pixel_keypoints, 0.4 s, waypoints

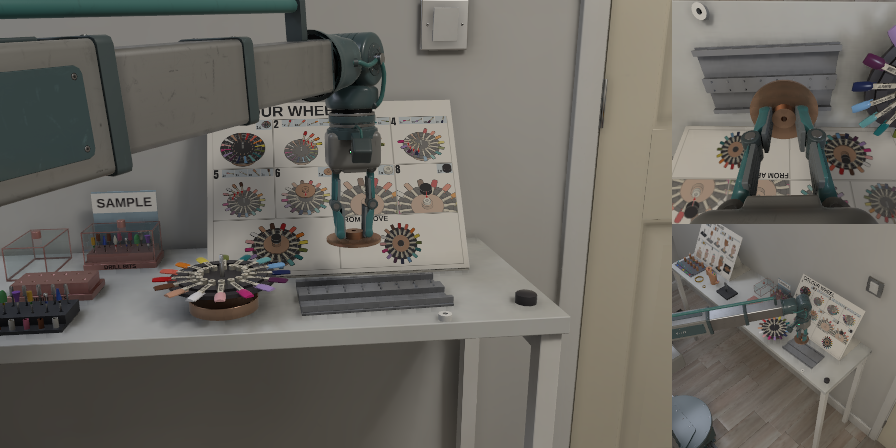R 25 3 860, 2 97 25, -99 6 -13, 25. Base. Camera 323, -1 -97 -25

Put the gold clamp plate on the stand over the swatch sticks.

R396363455414494456388497457
